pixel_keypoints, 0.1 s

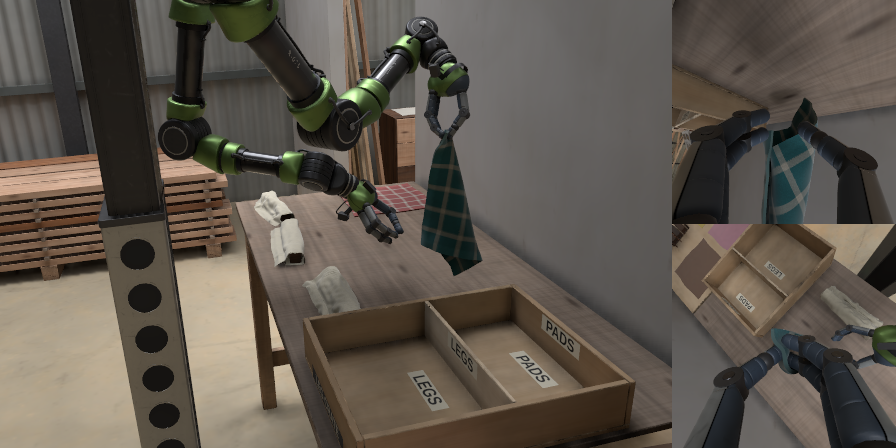R 238 -198 1336, -6 99 -14, -88 1 47, 0, tips 0 -7 146, 12 6 147, -12 5 147. L 138 19 1480, 67 74 -10, 47 -33 82, 31, tips 0 24 145, 12 -24 146, -12 -24 146. Base. Camera 685, -4 -94 -35

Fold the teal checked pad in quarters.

R611283500t500515493i500489494m500487494 L529457495567507489558516493t500497500i500502500m500501500 B500500500
